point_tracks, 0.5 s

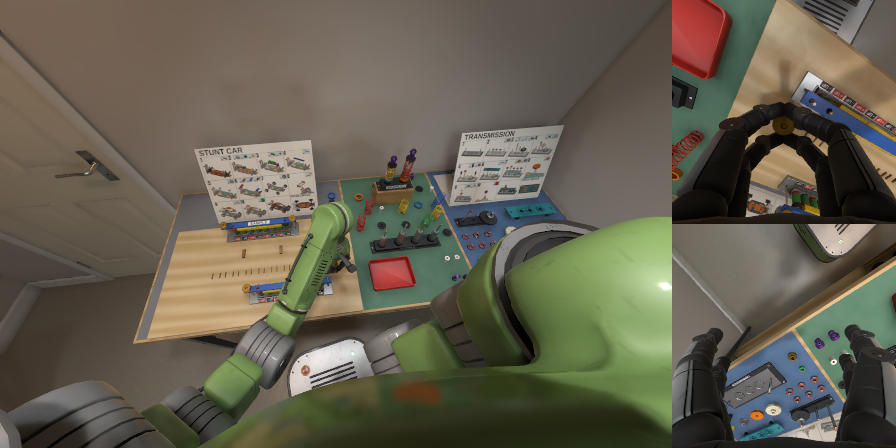R 516 193 607, 0 55 84, -90 -37 24, 126, tips 18 -74 147, 18 74 147, -18 74 147, -18 -74 147. L -6 129 715, 1 54 84, -81 49 -31, 0, tips 19 5 146, 18 -5 147, -18 -5 146, -18 5 146. Base. Camera 791, 0 -55 -84
0: (563.5, 279.3, 0.506)
1: (556.3, 306.6, 0.589)
2: (496.8, 282.5, 0.624)
3: (0.018, -0.074, 0.147)
4: (0.018, 0.074, 0.147)
5: (-0.018, 0.074, 0.147)
6: (-0.018, -0.074, 0.147)
10: (332.4, 246.2, 0.614)
11: (330.5, 265.0, 0.712)
12: (335.6, 261.6, 0.718)
13: (0.019, 0.005, 0.146)
14: (0.018, -0.005, 0.147)
15: (-0.018, -0.005, 0.146)
16: (-0.018, 0.005, 0.146)
base: (0.000, 0.000, 0.000)

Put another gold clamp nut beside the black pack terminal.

0: (563.6, 279.4, 0.506)
1: (556.5, 306.7, 0.589)
2: (496.8, 282.6, 0.624)
10: (325.5, 257.5, 0.599)
11: (326.4, 276.6, 0.694)
12: (327.4, 270.6, 0.705)
13: (0.018, -0.020, 0.131)
14: (0.018, 0.031, 0.121)
15: (-0.018, 0.028, 0.123)
16: (-0.018, -0.029, 0.123)
